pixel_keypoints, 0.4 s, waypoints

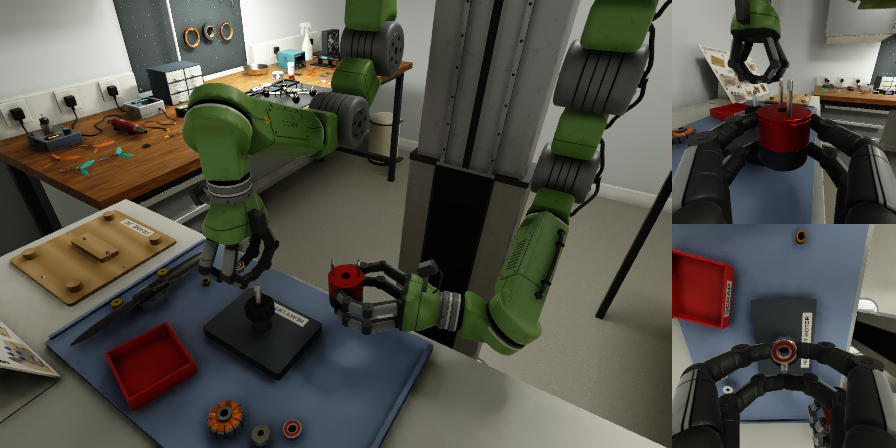R -144 83 628, 0 83 55, 54 -47 70, 19, tips 19 -17 130, 18 18 131, -18 5 129, -18 -5 130. L 21 111 660, -96 -16 24, 29 -53 79, 50, tips 19 32 146, 18 -33 146, -18 -33 146, -18 33 145. Base. Camera 549, 0 -83 -56

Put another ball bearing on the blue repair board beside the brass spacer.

R366496610374586608384575590t500507497i503490495m500492496r500508496 L583618500515580492506613509t500460483i499556466m499556467r499446473 B500500500
